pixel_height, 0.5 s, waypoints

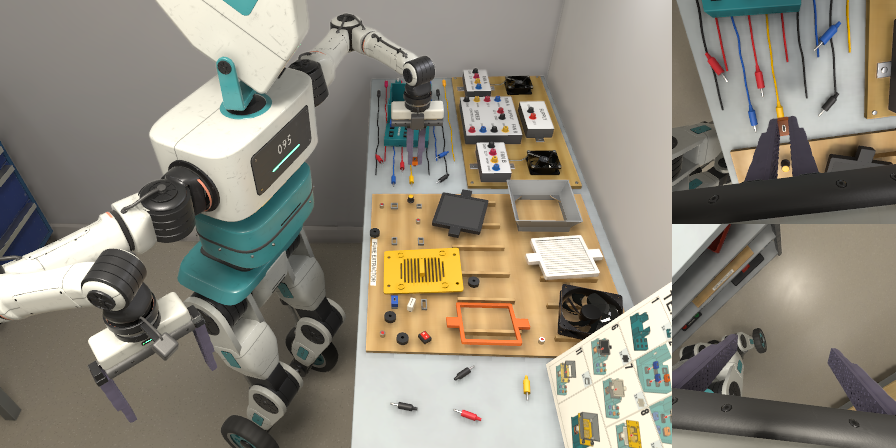R -307 764 446, 0 100 0, -79 0 -61, 128. L 158 914 1195, 0 100 -1, 100 0 -7, 14. Base. Camera 993, -4 69 72, 100 6 0

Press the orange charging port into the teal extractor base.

R170385229 L408130080501507500486 B500500500
